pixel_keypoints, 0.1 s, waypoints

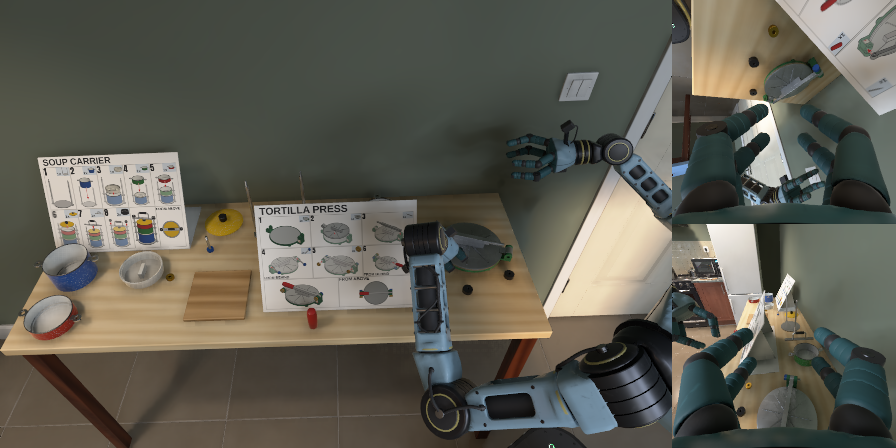R 443 -162 1155, -97 7 23, 11 -71 70, 63, tips 19 -40 131, 19 39 132, -19 40 131, -19 -40 131. L 259 55 1095, 41 11 91, -56 -75 34, 32, tips 18 24 131, 19 -24 131, -19 -24 131, -19 24 131. Base. Camera 1080, -4 -70 -71

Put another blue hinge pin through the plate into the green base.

R728394500679418498674385502t500500500i500500500m500500501r500500500 L599528499603522499616544501t500500500i500500500m500501500r500500500 B508526490
